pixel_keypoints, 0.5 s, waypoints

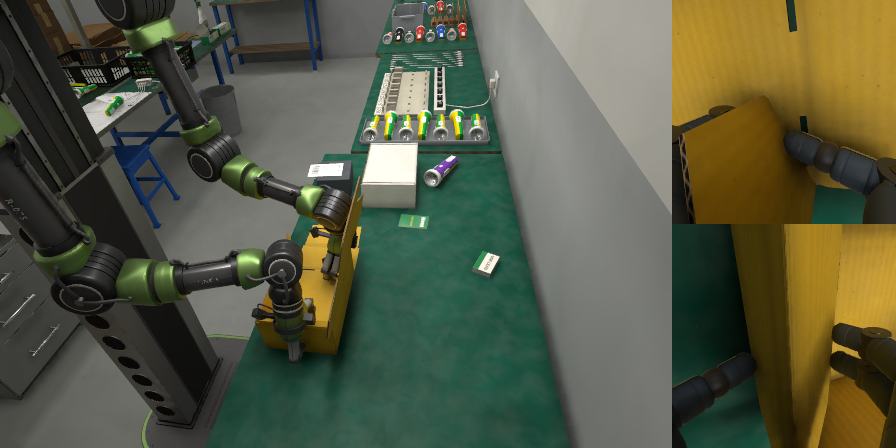R -70 249 917, 16 51 84, 10 -86 50, 53, tips 0 -28 130, 12 43 143, -12 42 143. L 2 139 1093, -10 89 45, 43 -37 82, 1, tips 0 8 126, 12 -17 133, -12 -3 127. Base. Camera 796, -11 -77 -63

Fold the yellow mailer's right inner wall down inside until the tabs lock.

R456641501467681507469663485t500519488i500475493m500475493 L505522503500579500499582506t500494498i500515494m500501500 B500500500
